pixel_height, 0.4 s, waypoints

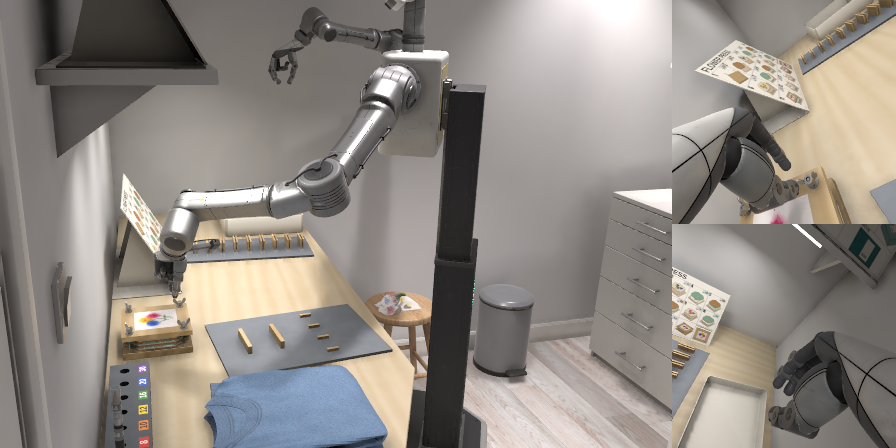R -180 220 2405, 0 100 1, -100 0 6, 22, tips 15 32 134, 26 70 136, 7 70 135, -11 43 71. L -392 663 1536, -7 99 8, 46 10 -88, 5, tips 16 -34 134, 17 -66 136, 7 -46 75, -11 -45 67. Base. Camera 772, 1 30 95, 100 -2 0

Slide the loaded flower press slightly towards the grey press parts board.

R283079552500500500499t500499501i500500500m500500500r500500500 L159291128510476498501t501500500i500500500m500499504r500501503 B500500500
